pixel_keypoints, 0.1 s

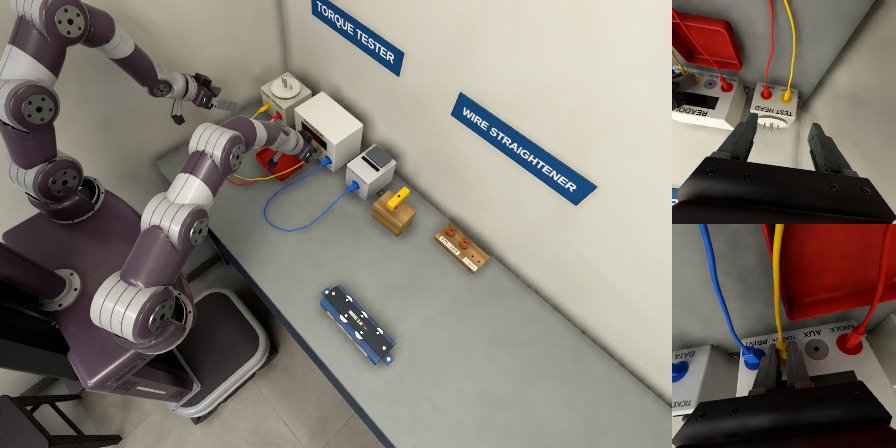R -70 -226 1187, 41 4 91, -68 -66 33, 14. L -335 -375 1119, 50 -9 86, -68 -65 33, 71. Base. Camera 996, 3 -47 -88

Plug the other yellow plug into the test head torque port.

R460377501481391502478386498 L355299501379300501397324501 B500500500
